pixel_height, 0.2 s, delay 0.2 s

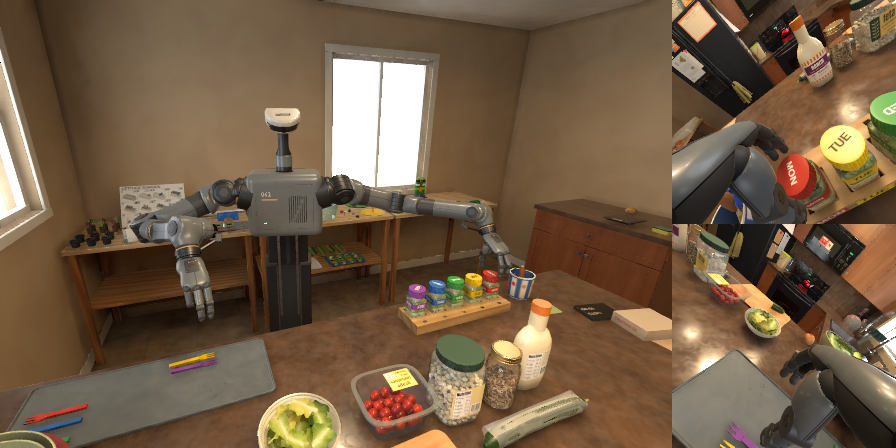R -353 497 763, 1 100 -1, 47 -1 -88, 70, tips 17 3 124, 27 90 125, 6 90 125, -13 40 67. L 606 555 1128, -1 100 0, -44 -1 90, 70, tips 16 -3 124, 27 -90 125, 6 -90 125, -13 -41 63. Base. Camera 701, 0 32 95, 100 -1 0

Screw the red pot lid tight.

R203306204500500500501t500500500i500500500m500500500r500500500 L491268147499412499500t500501500i500499500m500500499r500501504 B500500500
